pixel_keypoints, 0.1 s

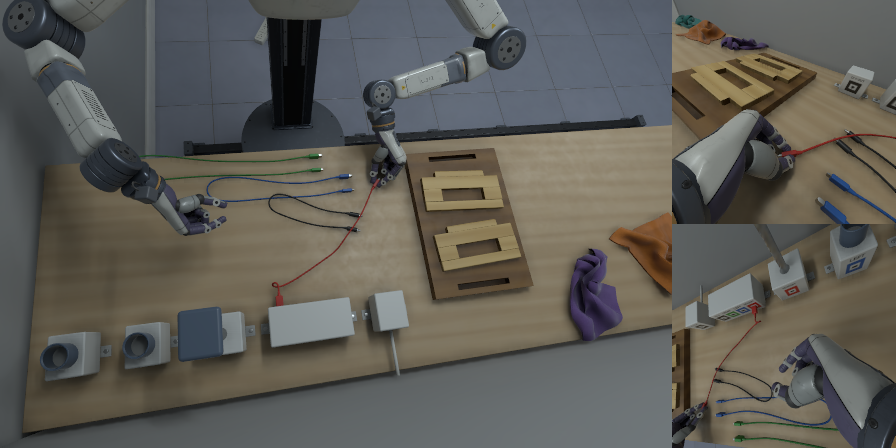R -248 -25 786, 75 -13 65, -18 91 38, 8, tips 15 30 124, 15 63 126, 6 43 74, -10 40 66, -21 39 60. L 114 -116 993, -42 77 48, -87 -49 3, 0, tips 16 -36 124, 16 -54 126, 7 -43 70, -10 -40 62, -21 -40 56. Base. Camera 907, 13 -29 -95

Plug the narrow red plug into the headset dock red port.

R326492500385474502384488499t500500500i500500500m500500500r500500500l500500500 L564372478536427479546436478t500494498i501507498m500500497r500500497l500500498 B500500500
